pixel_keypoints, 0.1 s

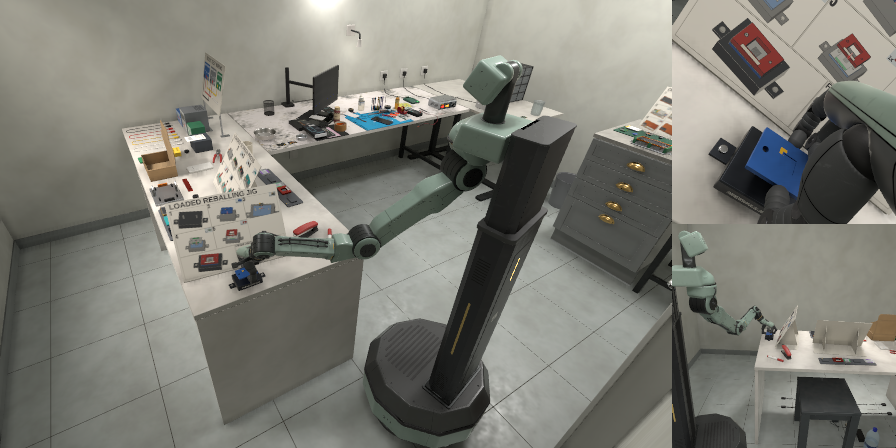R -333 190 1407, -9 80 60, -53 -55 65, 28, tips 22 25 129, 22 89 131, 8 54 75, -14 51 68. Base. Camera 1019, 4 -81 -58

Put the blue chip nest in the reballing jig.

R410538501413578505410570498t500503499i500495498m500500501r500499500 B500500500
